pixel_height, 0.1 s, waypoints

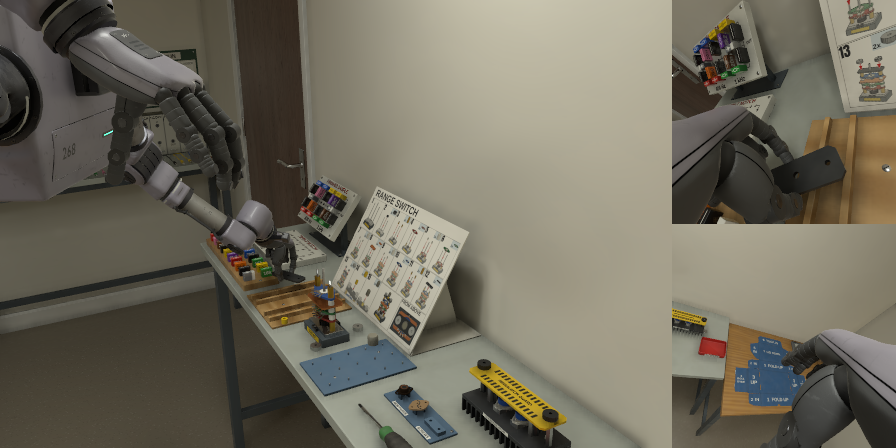R -163 153 598, 0 100 0, 99 0 -11, 96, tips 15 -12 123, 26 105 124, 5 106 125, -16 106 122, -40 102 103. L -167 703 1603, 1 100 2, -40 2 -92, 17, tips 14 -25 124, 23 -70 125, 5 -44 64, -12 -41 57, -27 -38 53. Base. Camera 752, -1 33 94, 100 4 0

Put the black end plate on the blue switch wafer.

R171171599 L285270081499516499485t504482495i499517495m500500499r500500500l500500499 B500500500
